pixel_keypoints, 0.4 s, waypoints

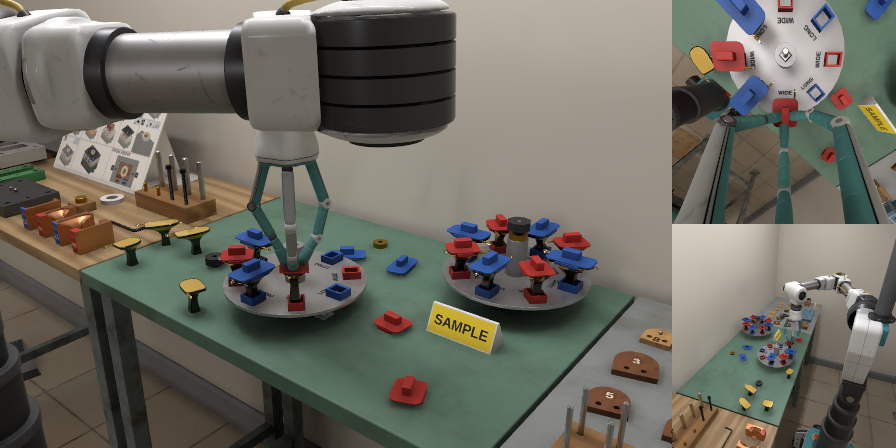R -60 49 910, 2 92 39, 90 15 -41, 8, tips 0 -9 199, 11 8 199, -8 5 198. Base. Camera 496, -3 -93 -36

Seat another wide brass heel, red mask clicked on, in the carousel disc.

R451443504450562503463565507t500509497i488491495m509495497 B500500500
